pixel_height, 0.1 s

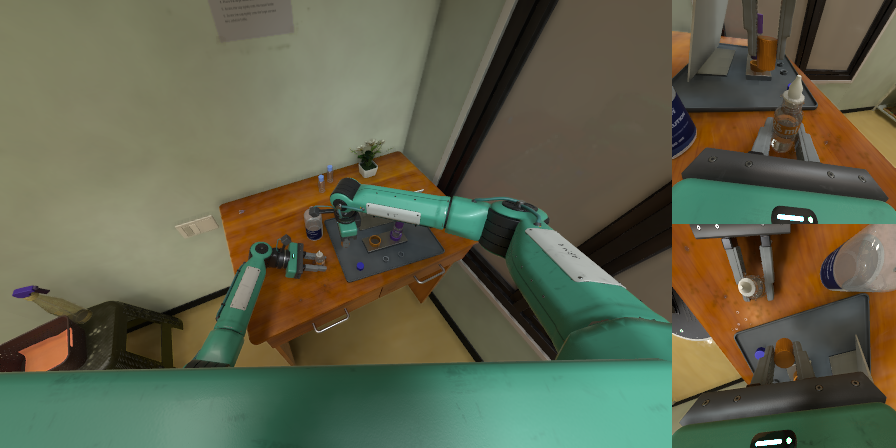R 29 677 463, 1 100 0, -19 0 98, 27. L -46 755 418, 94 33 6, 6 1 -100, 30. Base. Head -1 52. Camera 777, 0 79 62, 100 0 0

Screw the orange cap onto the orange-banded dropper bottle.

R338239117500453500493 L322262022500500500494 B500500500
